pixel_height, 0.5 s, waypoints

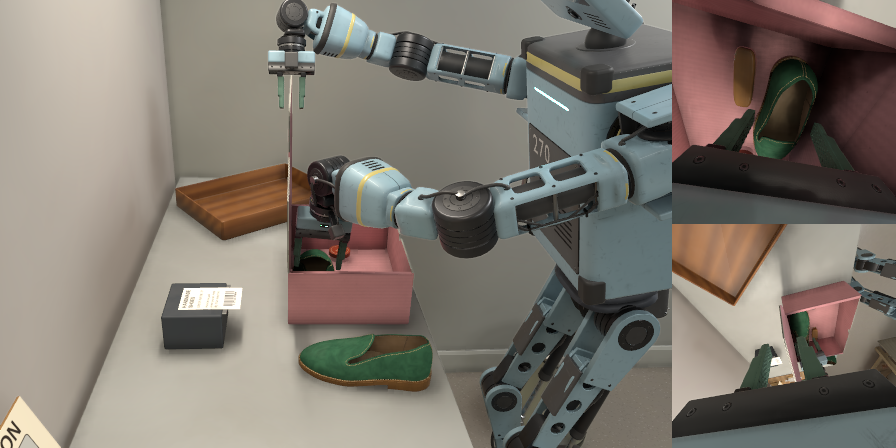R -94 372 1440, 3 92 -40, 100 -1 5, 36. L -16 627 1120, -10 99 12, -99 -10 -6, 78. Base. Camera 713, 2 43 90, 100 -4 0

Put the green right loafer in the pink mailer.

R291103341 L332231176502480500520 B500500501
